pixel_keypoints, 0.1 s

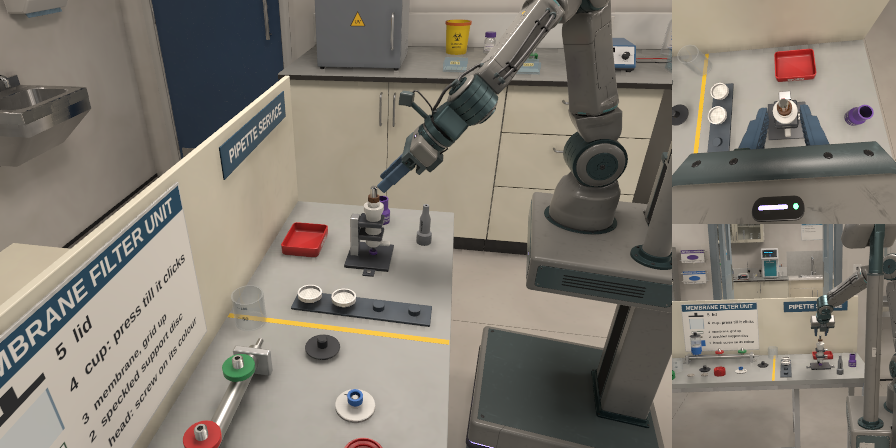R 100 -87 1017, -64 59 49, 20 -48 85, 38. Camera 612, -3 -87 -49

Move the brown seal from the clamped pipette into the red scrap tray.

R584387513540455512543437511
